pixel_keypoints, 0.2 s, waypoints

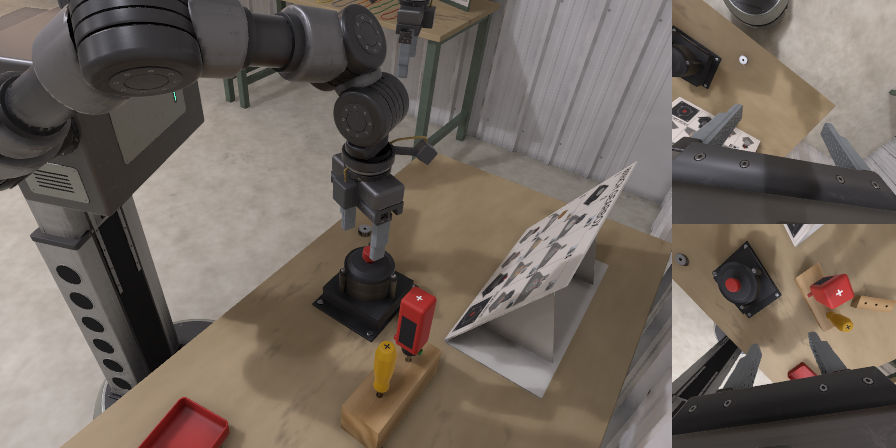R 40 18 727, -2 76 65, 52 56 -64, 66. L 155 -355 1056, -2 76 65, 26 -62 74, 110. Base. Camera 1616, 2 -76 -65

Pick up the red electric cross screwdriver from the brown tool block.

R549436491536507498551565485 L576169500 B500500500
